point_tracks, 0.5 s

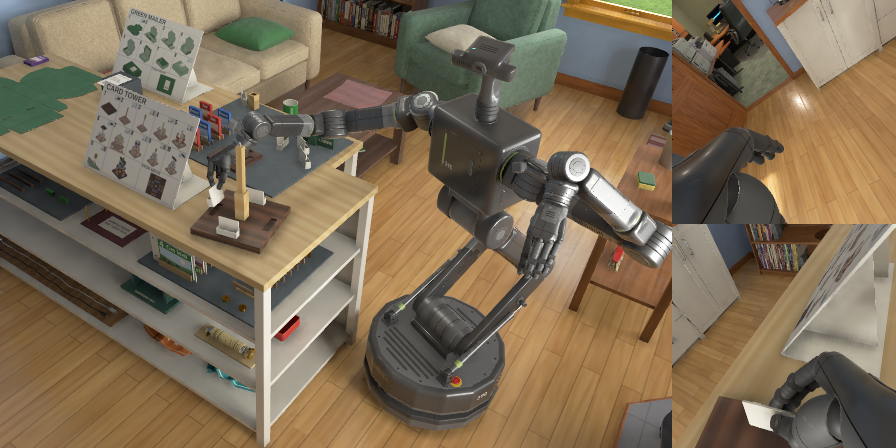R -368 -119 1904, -11 99 -12, -91 -6 41, 0, tips 15 40 124, 23 53 125, 7 53 125, -10 42 56, -22 42 51. L 446 75 1425, -7 79 61, 44 -52 73, 96, tips 15 12 123, 21 -106 124, 4 -106 125, -13 -107 122, -28 -104 102. Base. Camera 1183, 7 -79 -60
0: (221.2, 146.8, 1.917)
1: (218.7, 184.6, 1.899)
2: (213.3, 184.4, 1.908)
3: (0.015, 0.040, 0.124)
4: (0.023, 0.053, 0.125)
5: (0.007, 0.053, 0.125)
6: (-0.010, 0.042, 0.056)
7: (-0.022, 0.042, 0.051)
10: (542.2, 213.9, 1.352)
11: (533.1, 241.9, 1.467)
12: (522.4, 269.9, 1.382)
13: (0.015, 0.012, 0.123)
14: (0.021, -0.106, 0.124)
15: (0.004, -0.106, 0.125)
16: (-0.013, -0.107, 0.122)
17: (-0.028, -0.104, 0.102)
base: (0.000, 0.000, 0.000)

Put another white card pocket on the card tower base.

0: (219.0, 149.7, 1.919)
1: (217.1, 187.6, 1.900)
2: (211.7, 187.5, 1.908)
3: (0.016, 0.050, 0.121)
4: (0.023, 0.047, 0.123)
5: (0.006, 0.048, 0.122)
6: (-0.011, 0.042, 0.056)
7: (-0.021, 0.041, 0.052)
10: (542.3, 213.9, 1.352)
11: (533.2, 242.0, 1.467)
12: (522.4, 270.0, 1.382)
